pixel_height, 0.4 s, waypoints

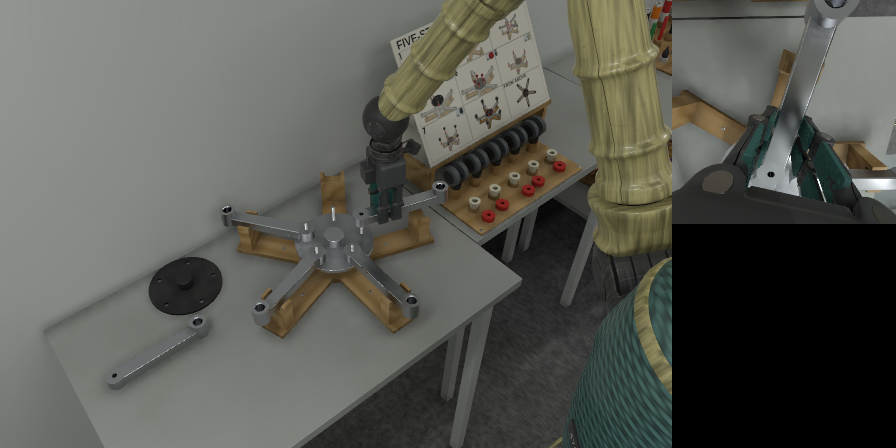R 65 916 953, 1 100 1, 34 0 -94, 29. Camera 1033, -3 71 70, 100 4 0

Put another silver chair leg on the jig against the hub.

R385208115500500500490
